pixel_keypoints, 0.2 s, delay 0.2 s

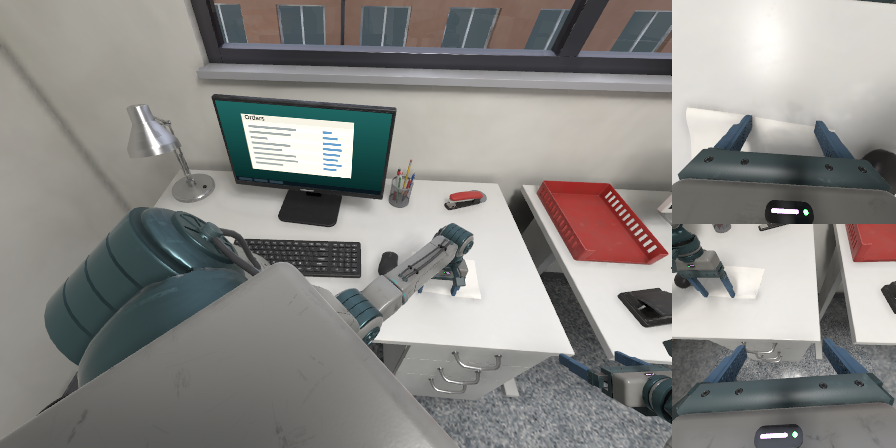R 540 283 607, -2 0 100, 100 -3 2, 110. L 308 201 886, -1 77 64, -100 -7 6, 90. Camera 1541, 0 -66 -75

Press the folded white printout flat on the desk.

R819749503 L609549462580588470621592465
